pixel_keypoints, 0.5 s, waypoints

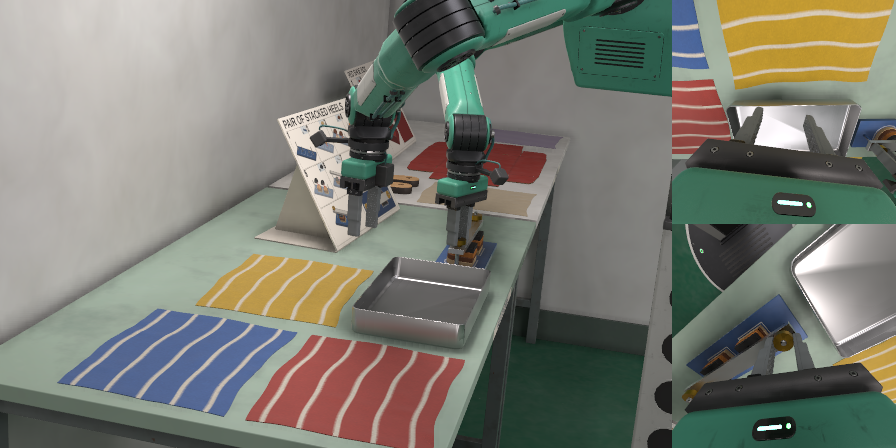R 238 27 1973, -6 96 27, -66 17 -74, 27. L 47 1 1765, -6 96 27, 46 -21 86, 61. Base. Camera 614, 6 -96 -26

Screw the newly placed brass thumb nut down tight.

R626431500628522489612519509 L530400500536493500516508500 B500500500
